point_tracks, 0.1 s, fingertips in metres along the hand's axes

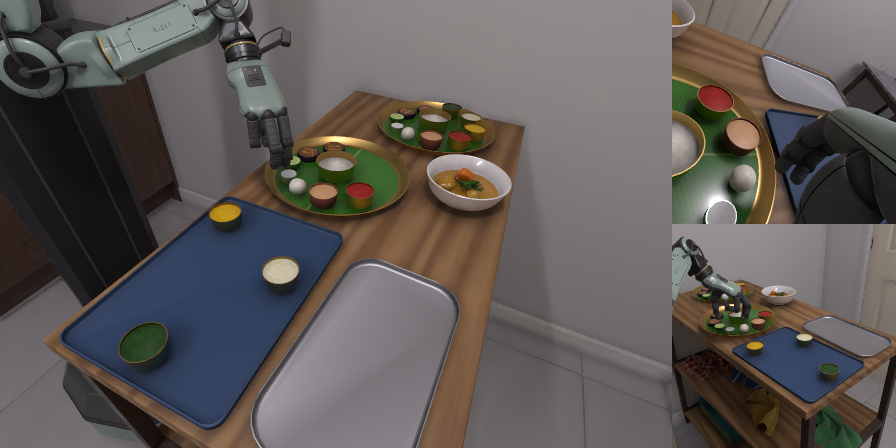R -127 -150 722, -3 75 66, 42 61 -68, 68, tips 19 13 148, 31 100 150, 8 100 150, -13 48 79. Base. Camera 456, 4 -76 -65
0: (265.9, 89.1, 0.643)
1: (265.4, 138.8, 0.751)
2: (278.5, 159.3, 0.692)
3 thumb: (0.019, 0.013, 0.148)
4 index: (0.031, 0.100, 0.150)
5 middle: (0.008, 0.100, 0.150)
6 ring: (-0.013, 0.048, 0.079)
base: (0.000, 0.000, 0.000)

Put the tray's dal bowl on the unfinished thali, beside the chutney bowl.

0: (251.6, 94.7, 0.621)
1: (256.0, 144.8, 0.731)
2: (261.3, 167.4, 0.668)
3 thumb: (0.020, 0.013, 0.148)
6 ring: (-0.013, 0.048, 0.080)
